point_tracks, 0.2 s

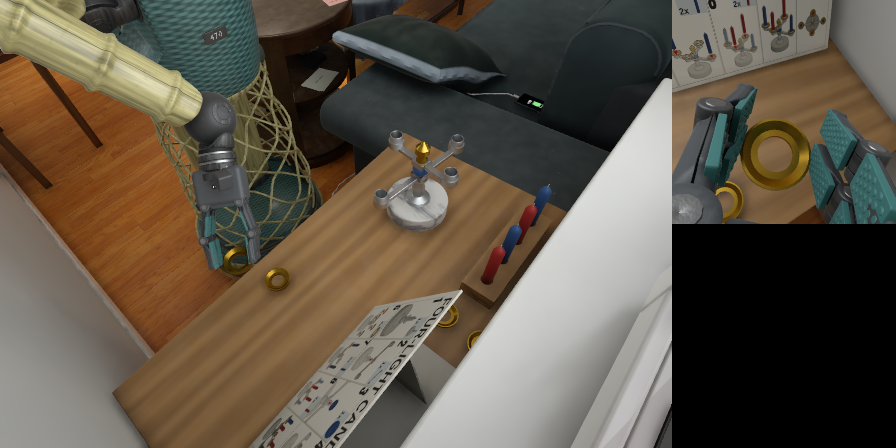R -174 52 679, 15 98 9, -99 15 -1, 53. Base. Camera 752, -9 -60 -80
0: (220.8, 184.0, 0.668)
1: (254.5, 250.3, 0.679)
2: (212.1, 256.8, 0.679)
base: (0.000, 0.000, 0.000)

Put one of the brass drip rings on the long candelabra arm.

0: (233.3, 165.5, 0.658)
1: (270.6, 230.5, 0.672)
2: (232.5, 239.9, 0.667)
